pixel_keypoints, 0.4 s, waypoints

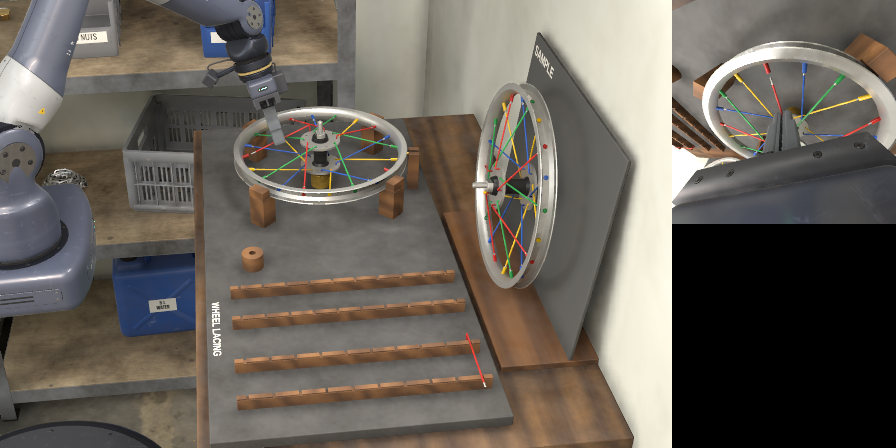R -106 -159 1872, 29 89 36, -17 -32 93, 1. Base. Camera 1036, 0 -83 -56

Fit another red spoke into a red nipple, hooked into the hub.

R419280500439373502439370499 B500500500
